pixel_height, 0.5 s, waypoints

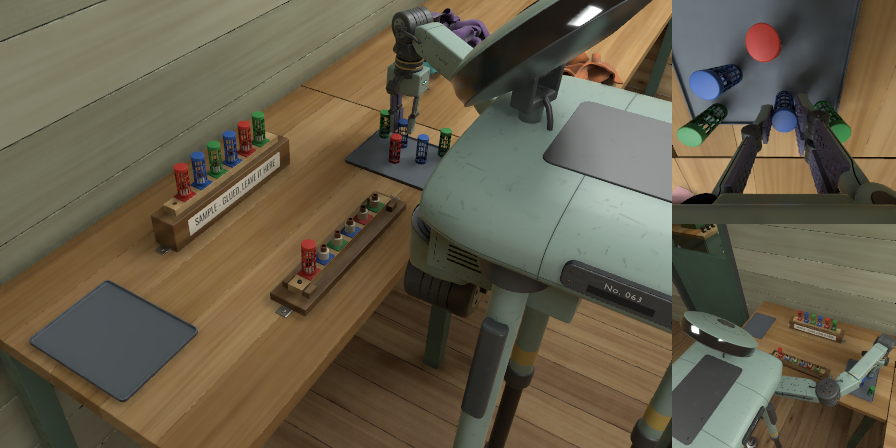R 172 816 1380, 0 100 0, -84 0 54, 25. Base. Camera 882, 1 63 77, 100 -1 0

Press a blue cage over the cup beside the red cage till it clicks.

R403111100501500500491 B500500500
